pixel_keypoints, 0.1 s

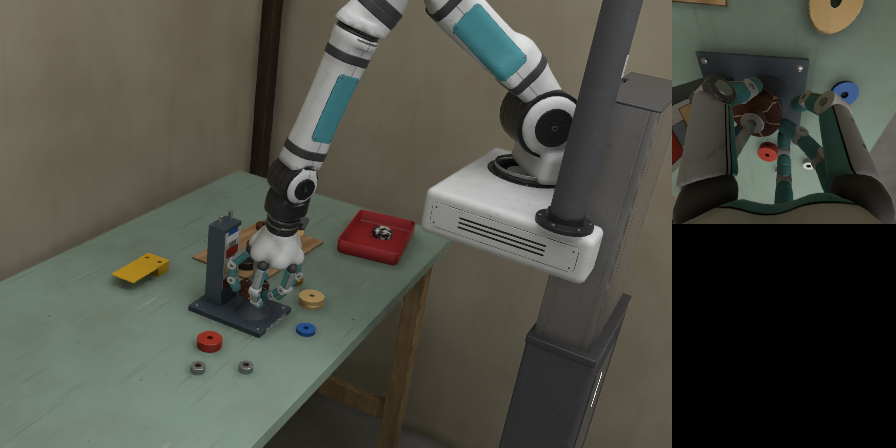R -132 133 1439, -23 84 50, 18 54 -82, 39, tips 0 -53 149, 25 -8 147, -2 3 140, -16 22 147, -54 -20 145. Camera 789, 12 -90 -41

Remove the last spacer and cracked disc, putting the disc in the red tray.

R442517497428583495432608498t500507499i500500500m497495496r500500500l508498499
